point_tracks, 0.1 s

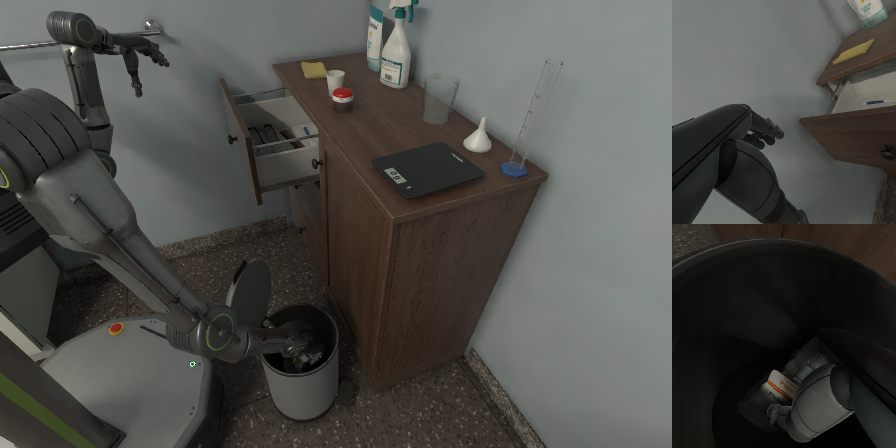R -127 440 1223, -27 78 57, 62 -31 72, 20, tips 18 35 147, 25 73 149, 5 72 149, -15 71 145, -32 70 130. L -549 -438 1095, 5 48 87, -33 83 -44, 114, tips 18 13 147, 25 -124 148, 5 -125 149, -15 -125 145, -33 -123 122. Camera 1357, 0 -74 -67
0: (304.8, 333.7, 1.155)
1: (292.6, 358.9, 1.209)
2: (301.0, 352.1, 1.237)
3: (0.018, 0.035, 0.147)
4: (0.025, 0.073, 0.149)
5: (0.005, 0.072, 0.149)
6: (-0.015, 0.071, 0.145)
7: (-0.032, 0.070, 0.130)
10: (128.7, 38.5, 0.990)
11: (137.4, 90.9, 1.065)
12: (162.5, 61.3, 1.125)
13: (0.018, 0.013, 0.147)
14: (0.025, -0.124, 0.148)
15: (0.005, -0.125, 0.149)
16: (-0.015, -0.125, 0.145)
17: (-0.033, -0.123, 0.122)

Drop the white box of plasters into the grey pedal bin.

0: (305.3, 335.3, 1.161)
1: (295.2, 359.6, 1.220)
2: (300.4, 355.4, 1.237)
3: (0.017, 0.060, 0.139)
4: (0.024, 0.058, 0.144)
5: (0.005, 0.065, 0.146)
6: (-0.015, 0.067, 0.143)
10: (128.6, 38.5, 0.990)
11: (137.3, 90.9, 1.065)
12: (162.5, 61.3, 1.125)
